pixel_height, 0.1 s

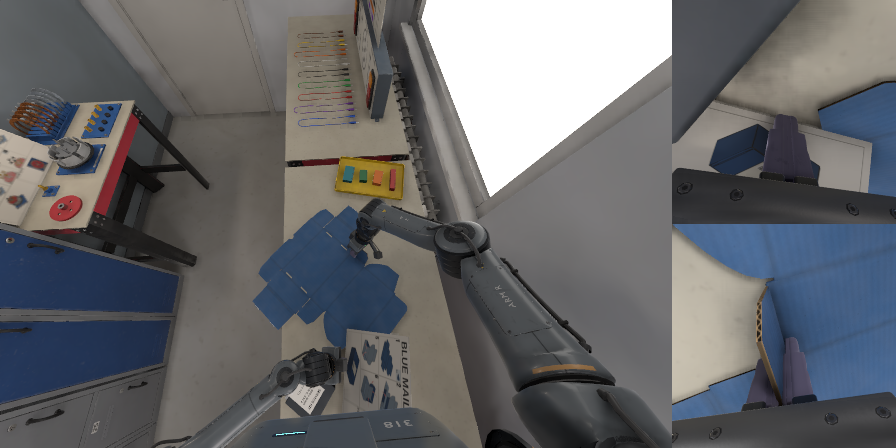R 77 905 250, -18 96 -20, -69 -27 -67, 6. L 22 893 -138, 37 93 -6, 1 6 100, 0. Base. Head -4 67. Camera 924, 0 92 39, 100 0 0

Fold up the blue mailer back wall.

R353252017501500501494 L341361032500500500501
